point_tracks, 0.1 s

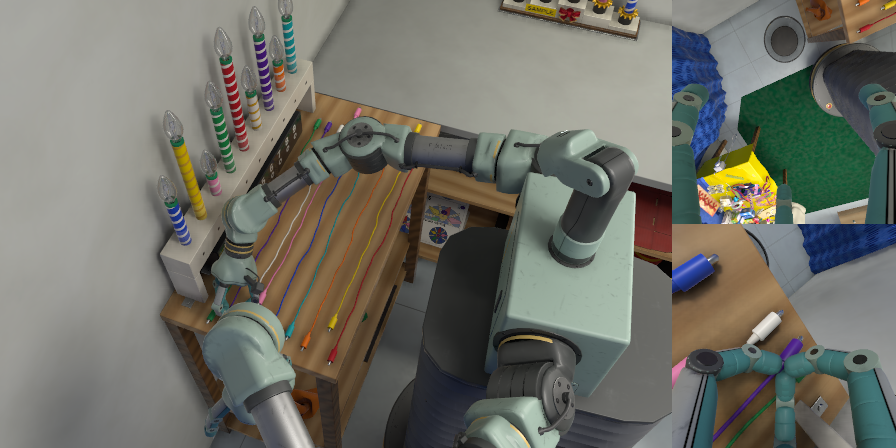R -234 190 1445, -21 89 41, -97 -14 -21, 5, tips 0 -11 132, 8 5 130, -8 6 131. L -98 274 962, 3 58 82, 27 -79 55, 142, tips 0 82 147, 71 -41 147, -71 -41 147. Base. Camera 1303, -3 -58 -82
0: (234.9, 263.3, 1.396)
1: (232.0, 311.9, 1.448)
2: (220.7, 310.7, 1.443)
3: (0.000, -0.011, 0.132)
4: (0.008, 0.005, 0.130)
5: (-0.008, 0.006, 0.131)
10: (256.0, 381.8, 0.864)
11: (284.3, 362.8, 1.007)
12: (247.0, 469.8, 0.918)
13: (0.000, 0.082, 0.147)
14: (0.071, -0.041, 0.147)
15: (-0.071, -0.041, 0.147)
base: (0.000, 0.000, 0.000)

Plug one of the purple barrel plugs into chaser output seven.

0: (256.0, 252.5, 1.378)
1: (244.8, 300.6, 1.429)
2: (235.8, 297.7, 1.427)
3: (0.000, -0.008, 0.130)
4: (0.006, 0.004, 0.129)
5: (-0.005, 0.003, 0.129)
10: (256.7, 381.5, 0.864)
11: (284.9, 362.6, 1.006)
12: (247.6, 469.6, 0.917)
base: (0.000, 0.000, -0.001)
